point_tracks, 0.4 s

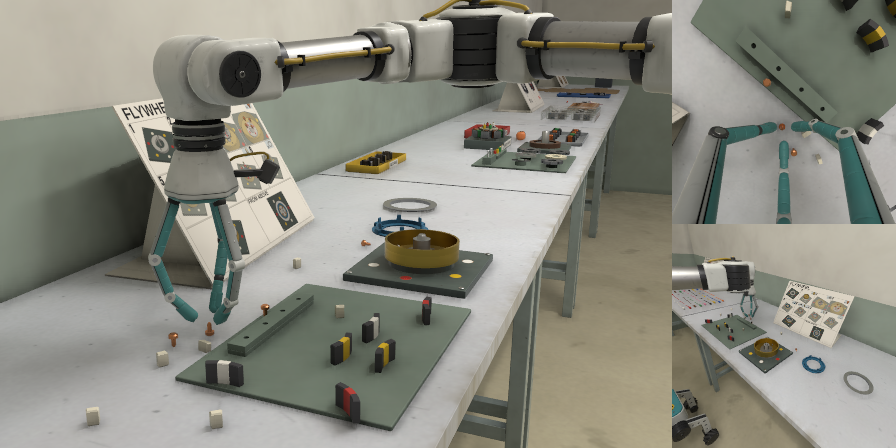R -158 107 856, 0 96 26, -22 26 -94, 26, tips 0 -19 200, 17 9 199, -17 10 199. Base. Camera 356, 0 -96 -26
0: (202.4, 215.6, 0.825)
1: (214.6, 302.7, 0.878)
2: (199.9, 316.5, 0.835)
3: (0.000, -0.019, 0.200)
4: (0.017, 0.009, 0.199)
5: (-0.017, 0.010, 0.199)
base: (0.000, 0.000, 0.000)

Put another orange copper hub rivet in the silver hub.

0: (204.0, 223.3, 0.831)
1: (216.0, 309.3, 0.884)
2: (201.5, 323.3, 0.841)
3: (0.000, -0.019, 0.199)
